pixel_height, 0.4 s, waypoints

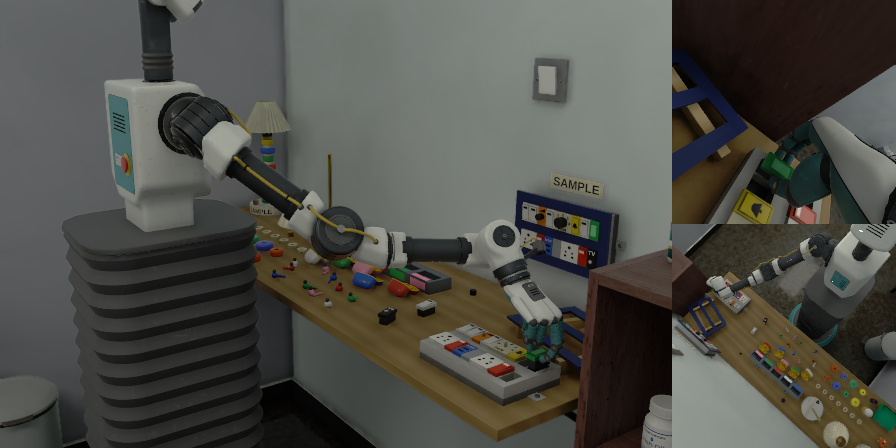R 379 611 1278, 0 100 0, 58 0 -81, 19, tips 15 28 124, 23 63 125, 7 62 125, -10 43 56, -22 42 51. Base. Camera 682, 0 27 96, 100 1 0

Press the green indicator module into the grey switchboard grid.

R538356060500500500485t501513496i499494498m499493497r500500500l500500500 B500500500
